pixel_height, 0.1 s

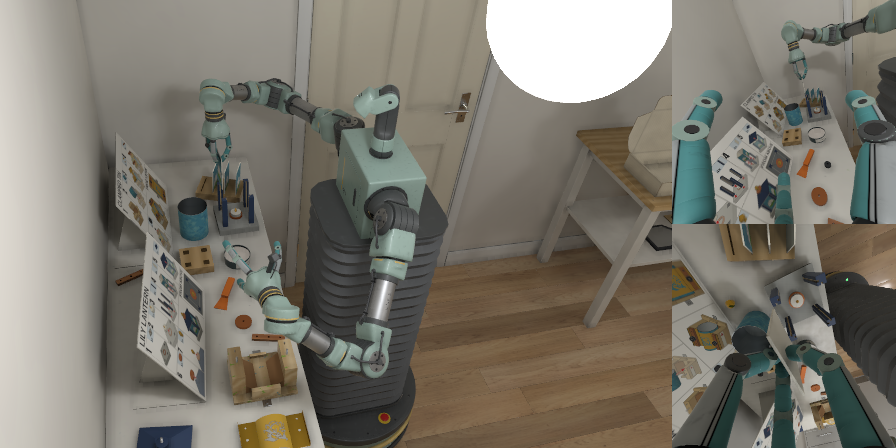R -295 1213 1716, 6 99 -9, 80 -10 -59, 0, tips 0 -7 146, 8 5 147, -6 2 145. L -130 1124 1152, -42 7 90, 88 -22 43, 142, tips 0 82 147, 71 -41 147, -71 -41 147. Base. Camera 1491, 6 65 76, 100 -9 0

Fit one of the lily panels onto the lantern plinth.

R218163261499511498501t500511494i482489488m515493491 L248257368 B500500500
